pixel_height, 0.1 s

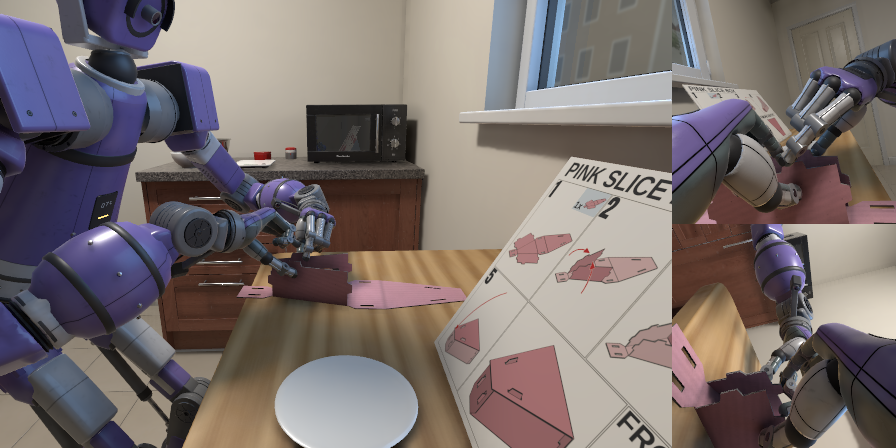R -81 237 655, 71 65 27, 1 -39 92, 41, tips 15 7 124, 15 84 126, 6 43 75, -9 31 73. L -62 248 672, -16 68 -72, -39 63 67, 13, tips 15 -27 125, 15 -65 125, 6 -44 74, -9 -31 73. Base. Camera 310, 0 26 96, 100 1 0

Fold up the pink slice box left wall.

R292256069490502500498t500502500i500500500m500500500r500500500 L302257062500500500499t500499500i500499500m500500500r500499499
